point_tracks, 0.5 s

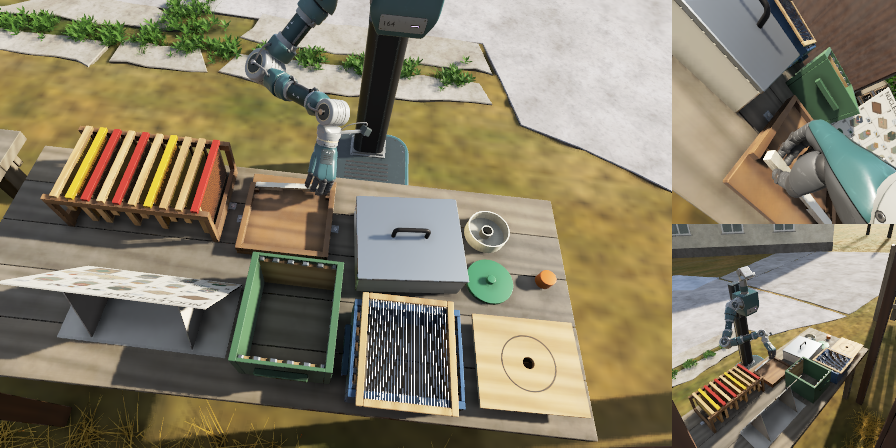R -42 -110 1200, -26 48 84, 2 87 -50, 12, tips 15 33 124, 21 61 125, 4 59 125, -13 53 121, -28 57 109. Base. Camera 1052, 5 -49 -87
0: (330.7, 160.7, 1.100)
1: (320.6, 181.2, 1.208)
2: (320.6, 190.2, 1.192)
3: (0.015, 0.033, 0.124)
4: (0.021, 0.061, 0.125)
5: (0.004, 0.059, 0.125)
6: (-0.013, 0.053, 0.121)
7: (-0.028, 0.057, 0.109)
base: (0.000, 0.000, 0.000)

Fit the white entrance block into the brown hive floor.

0: (334.6, 167.3, 1.121)
1: (320.5, 187.7, 1.224)
2: (320.6, 193.3, 1.214)
3: (0.016, 0.048, 0.119)
4: (0.020, 0.053, 0.122)
5: (0.004, 0.052, 0.122)
